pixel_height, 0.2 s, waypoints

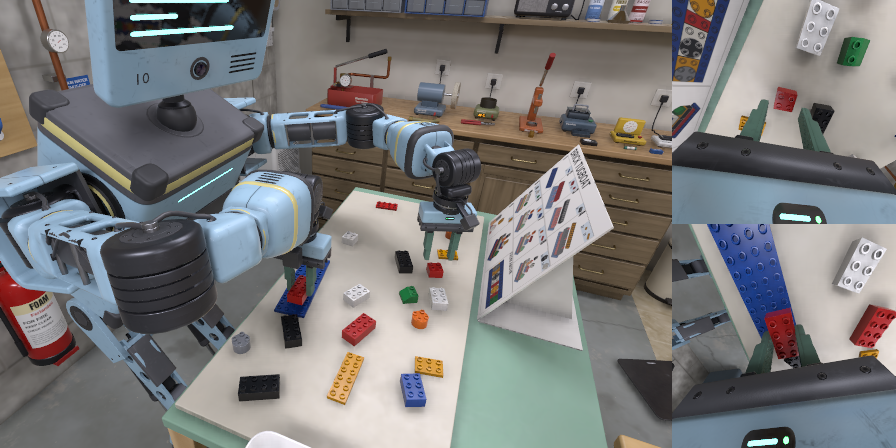R -57 510 598, 0 100 -1, 95 0 -32, 30. L 246 502 709, 0 100 0, -100 0 0, 43. Base. Camera 571, 1 52 85, 100 -3 0

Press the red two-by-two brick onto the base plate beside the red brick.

R297282055500493500470 L438253068500501500500 B500499500
